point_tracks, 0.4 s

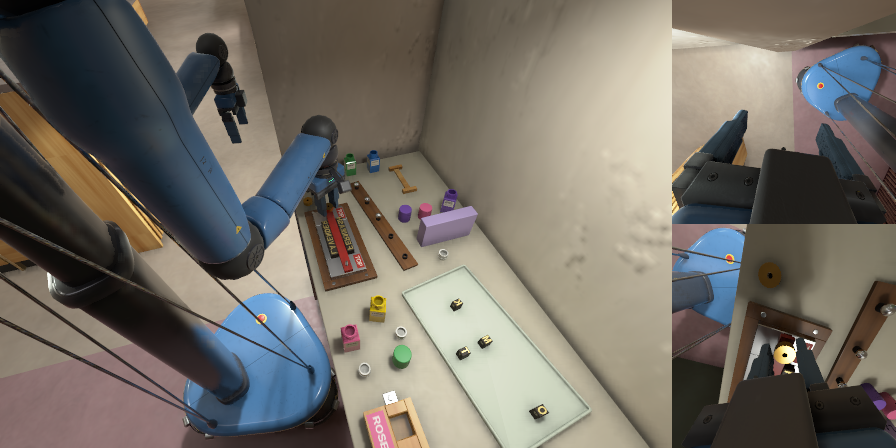R -22 -47 814, 6 66 75, 71 -56 43, 33. L -296 -290 925, 6 65 76, 1 76 -65, 94. Base. Camera 629, -6 -66 -75
0: (322.9, 170.4, 0.723)
1: (319.7, 210.7, 0.802)
2: (333.8, 200.4, 0.825)
10: (225.2, 90.0, 0.834)
11: (234.6, 139.1, 0.888)
12: (242.0, 118.5, 0.962)
base: (0.000, 0.000, 0.000)

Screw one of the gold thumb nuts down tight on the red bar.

0: (323.2, 170.2, 0.723)
1: (328.3, 212.3, 0.796)
2: (325.7, 198.7, 0.831)
10: (225.3, 90.0, 0.834)
11: (234.7, 139.1, 0.888)
12: (242.1, 118.5, 0.963)
